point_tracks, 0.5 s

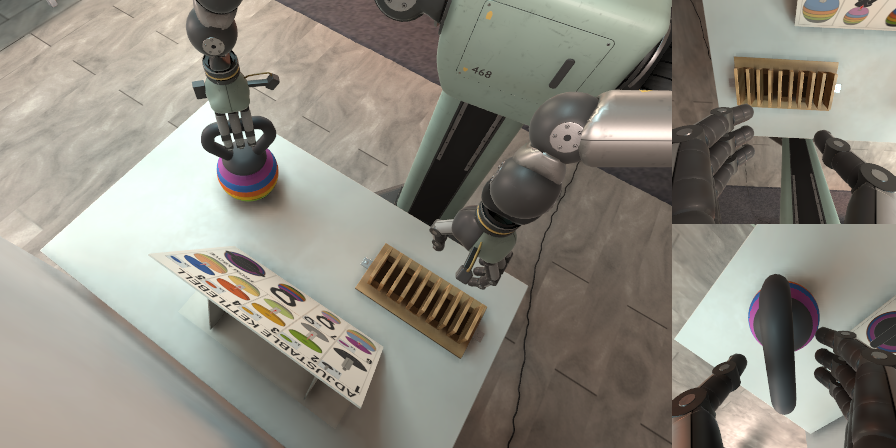R -207 -204 828, -6 42 90, 26 88 -39, 69, tips 0 -47 146, 23 39 149, 0 39 149, -23 39 149. L 213 57 681, -5 44 90, -81 -54 22, 60, tips 0 40 145, 23 -38 146, 0 -38 146, -23 -37 146. Base. Camera 899, 6 -44 -90
0: (225.1, 83.2, 0.720)
1: (232.8, 109.3, 0.846)
2: (239.6, 142.7, 0.811)
3: (0.000, -0.047, 0.146)
4: (0.023, 0.039, 0.149)
5: (0.000, 0.039, 0.149)
6: (-0.023, 0.039, 0.149)
10: (486.4, 226.3, 0.574)
11: (438.8, 243.5, 0.690)
12: (479.6, 269.5, 0.673)
13: (0.000, 0.040, 0.145)
14: (0.023, -0.038, 0.146)
15: (0.000, -0.038, 0.146)
16: (-0.023, -0.037, 0.146)
base: (0.000, 0.000, 0.000)

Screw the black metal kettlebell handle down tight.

0: (224.6, 83.0, 0.720)
1: (231.2, 103.7, 0.852)
2: (240.4, 148.6, 0.805)
3: (0.000, -0.060, 0.148)
4: (0.023, 0.058, 0.146)
5: (0.000, 0.058, 0.146)
6: (-0.023, 0.058, 0.147)
10: (485.8, 225.7, 0.574)
11: (438.2, 243.0, 0.690)
12: (479.4, 269.1, 0.673)
16: (-0.023, -0.038, 0.146)
base: (0.000, 0.000, -0.001)
